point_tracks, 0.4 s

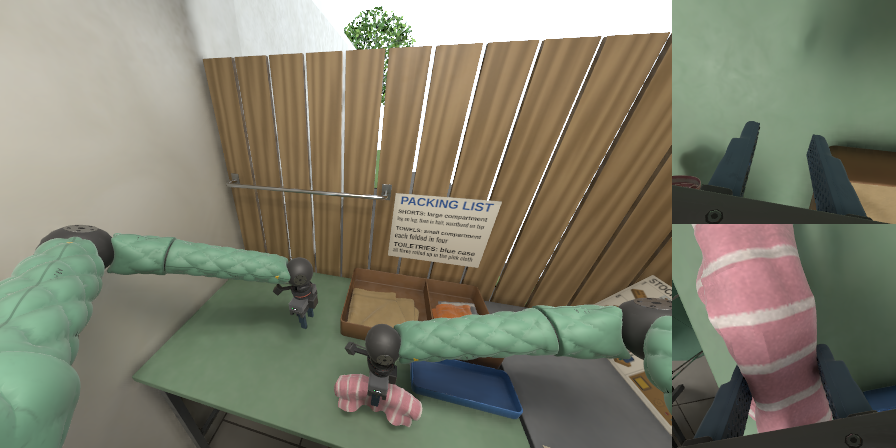R 115 477 643, -1 89 46, 25 -45 86, 49. L -100 335 787, 7 90 44, 34 -43 83, 40. Base. Camera 821, 0 -89 -46
0: (378.9, 364.2, 0.588)
1: (373.7, 402.8, 0.614)
2: (376.0, 376.7, 0.673)
10: (301.8, 292.3, 0.735)
11: (310.2, 311.7, 0.812)
12: (302.5, 325.3, 0.762)
base: (0.000, 0.000, 0.000)

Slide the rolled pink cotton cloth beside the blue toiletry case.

0: (397.0, 355.5, 0.596)
1: (391.2, 393.5, 0.623)
2: (391.9, 369.4, 0.680)
10: (301.9, 292.3, 0.735)
11: (310.2, 311.7, 0.812)
12: (302.5, 325.3, 0.762)
